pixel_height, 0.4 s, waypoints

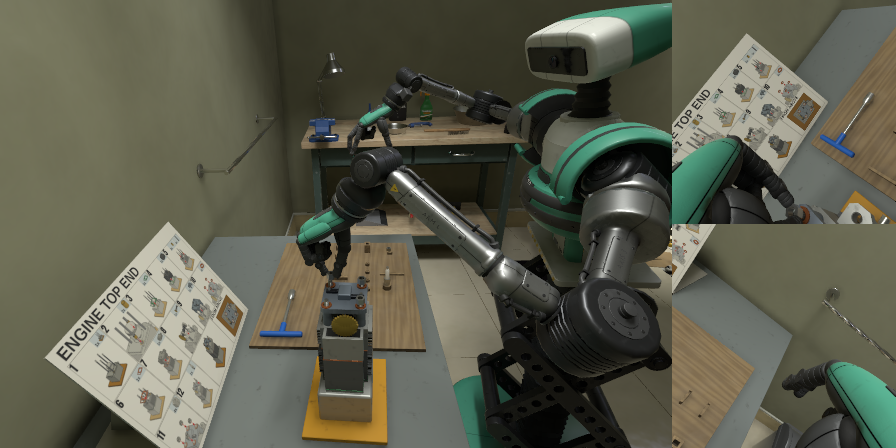R 93 325 1143, -1 100 -1, -100 -1 4, 96, tips 15 -13 123, 23 104 125, 6 106 125, -10 40 66, -22 39 59. L -25 373 574, 6 100 -3, 90 -7 -42, 1, tips 15 -35 124, 16 -59 125, 7 -44 65, -10 -42 57, -22 -41 52. Base. Camera 646, -2 44 90, 100 4 0

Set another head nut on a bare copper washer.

R370149321t500500500i500501500r500500500l501500499 L329270271500500500499t501493498i501506498m500500500r500500500l501501500 B500500500
